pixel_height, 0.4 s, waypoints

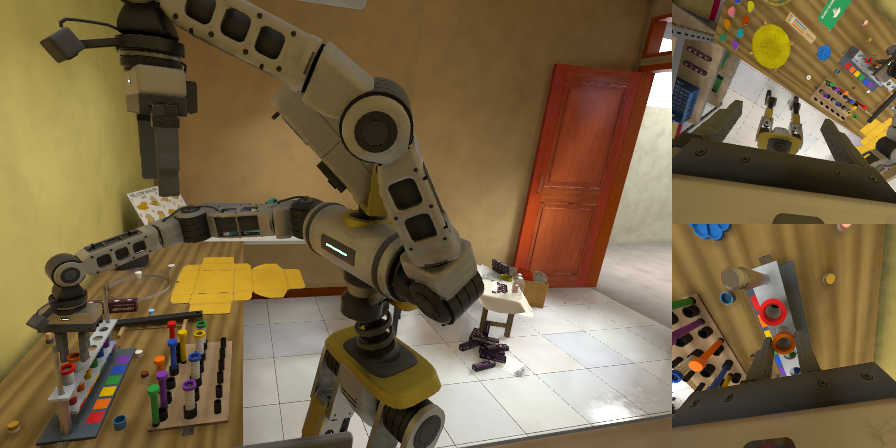R -557 554 735, -3 100 0, -98 -3 -18, 29. L -211 81 454, 0 100 0, -56 0 83, 110. Base. Camera 693, 2 27 96, 100 -7 0

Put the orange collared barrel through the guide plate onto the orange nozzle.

R075355136501500499513 L157176611500500500500 B500500500
